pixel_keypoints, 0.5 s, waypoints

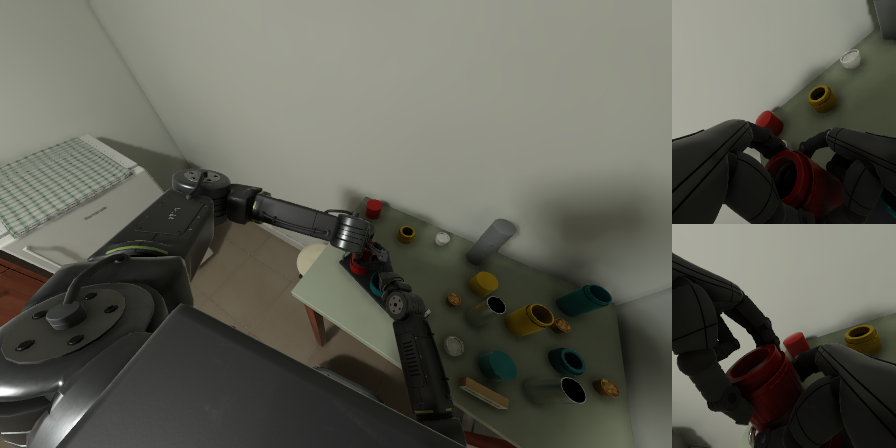R 80 89 679, -77 -20 60, 57 -65 51, 51, tips 13 8 104, 20 71 106, 5 71 105, -9 36 47, -18 35 42. L 81 63 647, 0 62 79, -43 71 -56, 56, tips 12 -5 104, 20 -73 105, 5 -73 105, -8 -34 55, -18 -33 50. Base. Head 23 52. Camera 678, 0 -62 -78

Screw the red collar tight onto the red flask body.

R562561500520552506530532494t502531493i499485499m499485496r500500500l500500500 L531492502522542512531521492t503460491i498522498m500520496r500500497l501500498 B500500500
